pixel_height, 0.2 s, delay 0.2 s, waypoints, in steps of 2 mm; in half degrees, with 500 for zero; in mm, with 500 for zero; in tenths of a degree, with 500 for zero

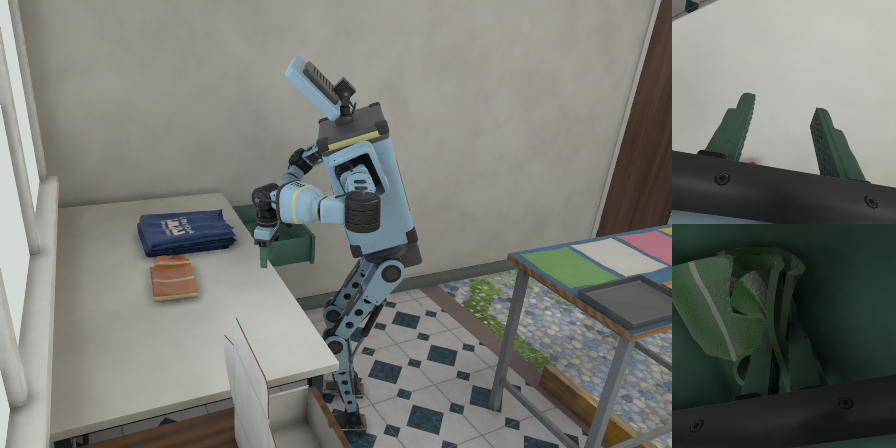R -262 1078 2239, -24 81 53, 34 58 -74, 10. L -170 787 1479, -1 100 -1, -16 -1 -99, 49. Base. Camera 1769, 2 40 91, 100 -6 0

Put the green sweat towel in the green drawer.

R265236347495500498520 L265259491 B500500500
